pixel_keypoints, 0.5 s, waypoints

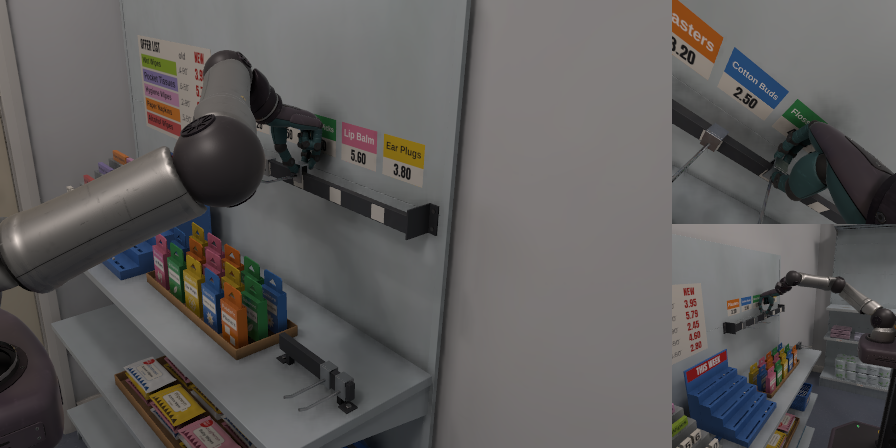R -64 -112 1159, 15 85 50, 75 -43 50, 15, tips 15 29 124, 24 59 126, 6 59 126, -10 43 56, -22 42 51. Base. Camera 642, 1 -93 -37

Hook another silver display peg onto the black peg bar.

R447333497457427503473411504t500495500i500504500m500504500r500500500l501500501 B500500500
